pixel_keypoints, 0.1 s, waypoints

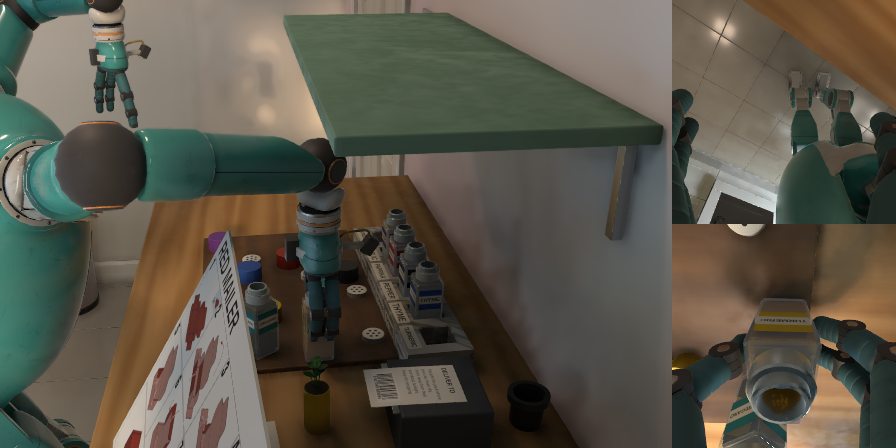R -26 138 1071, -2 92 40, 21 39 -89, 40, tips 0 -30 145, 12 28 147, -12 26 147. L -446 -228 1533, 0 92 40, 60 32 -73, 126, tips 0 75 145, 12 -74 147, -12 -74 147. Base. Camera 617, 0 -92 -40

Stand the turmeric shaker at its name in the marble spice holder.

R482529500478631493484654507t500524491i500481494m500482494 L276245500 B500500500
